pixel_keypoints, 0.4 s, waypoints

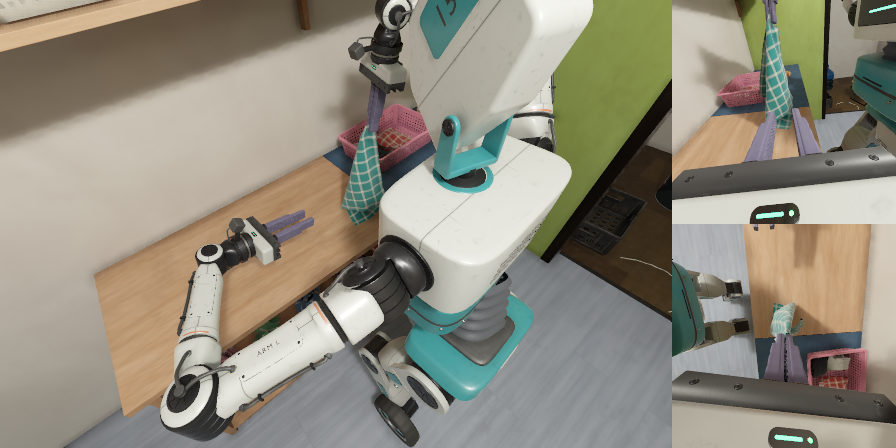R 97 -261 801, -7 66 75, -44 -69 57, 2. L -84 -14 814, 75 -38 55, 66 53 -54, 28. Base. Camera 773, -9 -66 -75

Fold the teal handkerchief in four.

R543258437541331460538326454 L436516515479497512468483511 B500500500
